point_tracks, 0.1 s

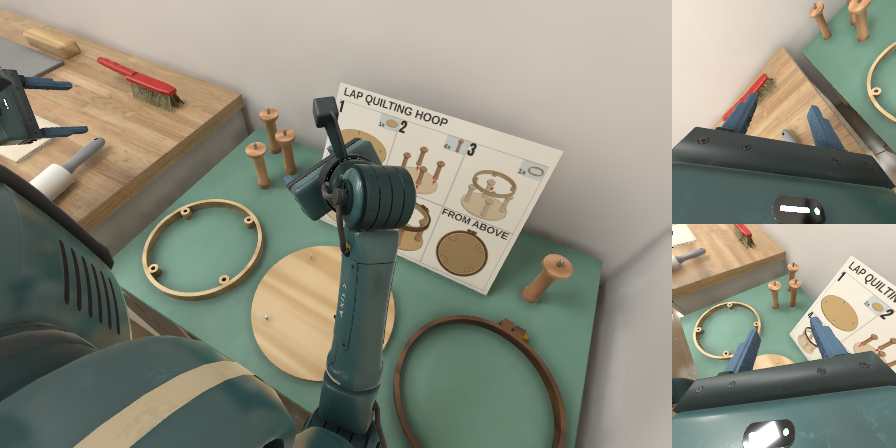R -34 -84 530, -35 -28 89, 80 -58 14, 70. L -494 -216 660, 43 -28 86, 24 95 19, 70. Base. Camera 658, -1 -61 -80
0: (341.6, 180.7, 0.423)
1: (287.3, 183.7, 0.524)
2: (336.2, 150.2, 0.536)
10: (-12.2, 107.2, 0.557)
11: (78.9, 131.5, 0.668)
12: (60.6, 82.5, 0.651)
base: (0.000, 0.000, 0.000)

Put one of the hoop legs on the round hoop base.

0: (336.4, 183.6, 0.422)
1: (299.0, 191.5, 0.537)
2: (353.8, 170.4, 0.543)
10: (15.9, 104.8, 0.572)
11: (90.6, 125.6, 0.695)
12: (82.3, 76.3, 0.660)
